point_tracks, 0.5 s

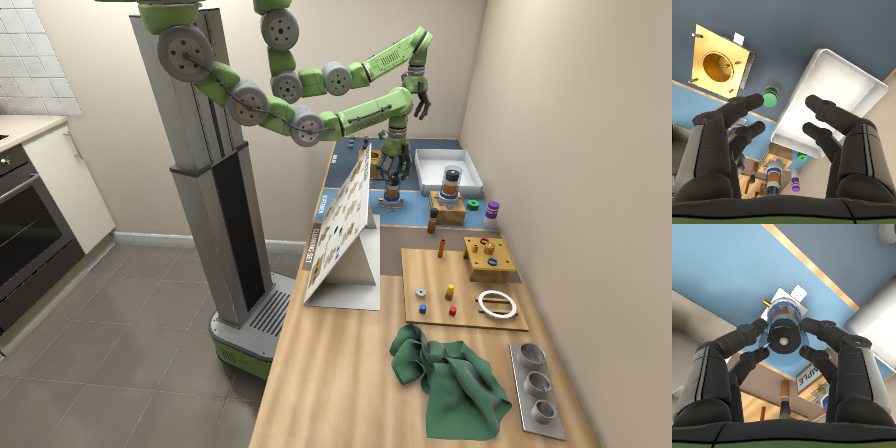R 198 -163 1196, 2 81 59, 85 -32 41, 36, tips 19 -26 146, 18 26 146, -18 26 146, -18 -26 146. L 287 -412 1321, 2 81 58, 95 -20 25, 45, tips 18 31 146, 18 -30 146, -18 -31 147, -18 32 146. Base. Camera 683, -2 -81 -59
0: (395.2, 143.0, 1.126)
1: (386.0, 178.0, 1.185)
2: (398.7, 173.7, 1.208)
3: (0.019, -0.026, 0.146)
4: (0.018, 0.026, 0.146)
5: (-0.018, 0.026, 0.146)
6: (-0.018, -0.026, 0.146)
10: (413.9, 82.1, 1.251)
11: (417.8, 114.0, 1.329)
12: (402.5, 116.1, 1.313)
13: (0.018, 0.031, 0.146)
14: (0.018, -0.030, 0.146)
15: (-0.018, -0.031, 0.147)
16: (-0.018, 0.032, 0.146)
base: (0.000, 0.000, 0.000)

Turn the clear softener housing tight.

0: (395.0, 143.1, 1.125)
1: (386.9, 176.9, 1.191)
2: (397.8, 174.9, 1.201)
3: (0.019, -0.012, 0.142)
4: (0.018, 0.007, 0.140)
5: (-0.018, 0.007, 0.140)
6: (-0.018, -0.008, 0.140)
10: (413.9, 82.1, 1.251)
11: (417.9, 114.0, 1.329)
12: (402.5, 116.1, 1.313)
14: (0.018, -0.031, 0.146)
16: (-0.018, 0.031, 0.146)
